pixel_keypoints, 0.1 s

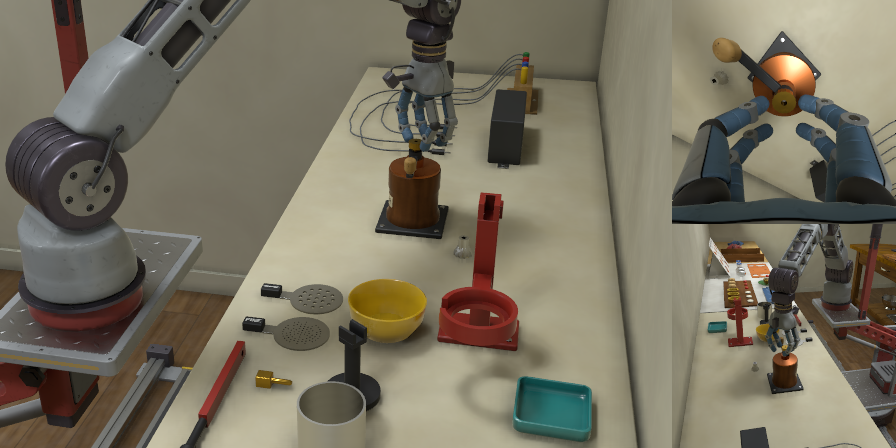R 162 -158 1644, 0 88 47, -52 -40 75, 32, tips 18 -24 146, 18 24 146, -18 22 146, -18 -22 146. Camera 1619, 0 -88 -47

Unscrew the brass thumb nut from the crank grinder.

R592278495591379494588366496t500500500i500500500m500501500r500499500
